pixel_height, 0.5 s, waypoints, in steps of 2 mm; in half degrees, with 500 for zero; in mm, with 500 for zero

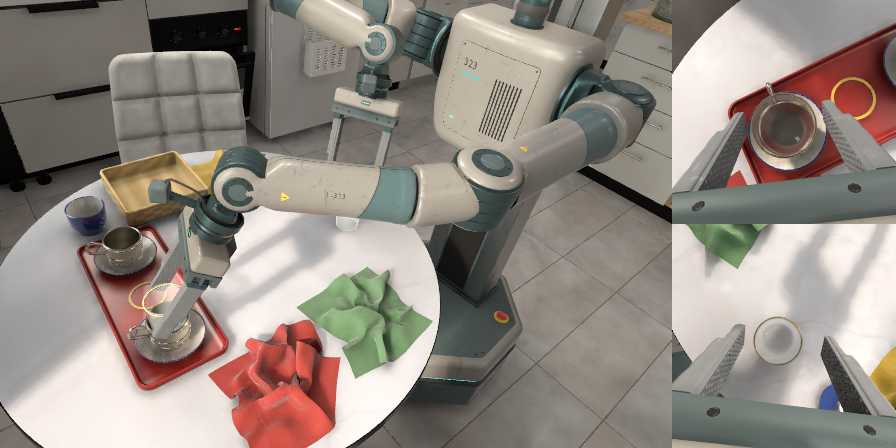R 91 537 798, -10 96 -28, -93 0 36, 86. L -208 584 460, -47 87 -16, -32 0 95, 84. Camera 1409, 7 64 76, 99 -11 0

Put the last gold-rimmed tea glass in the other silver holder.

R351176433 L170290429500499500500
